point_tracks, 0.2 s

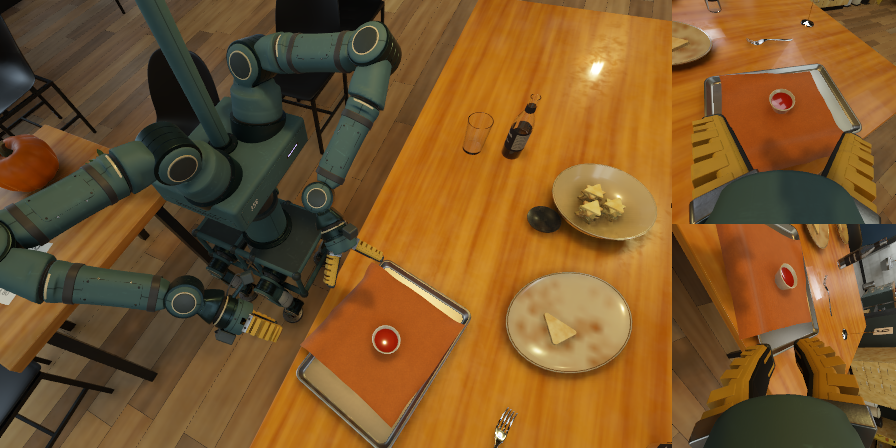R -139 230 797, 82 44 36, 39 1 -92, 25. L 47 115 838, 44 90 7, -88 44 -18, 87. Camera 941, -9 -53 -85
0: (219.9, 308.8, 0.754)
1: (268.9, 325.6, 0.818)
2: (273.7, 331.3, 0.777)
10: (332.6, 226.2, 0.830)
11: (335.1, 284.0, 0.829)
12: (375.5, 262.1, 0.848)

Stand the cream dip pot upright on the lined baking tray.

0: (219.9, 308.8, 0.754)
1: (269.0, 325.7, 0.817)
2: (273.6, 331.2, 0.778)
10: (329.7, 220.3, 0.825)
11: (332.3, 278.4, 0.825)
12: (372.9, 256.5, 0.844)
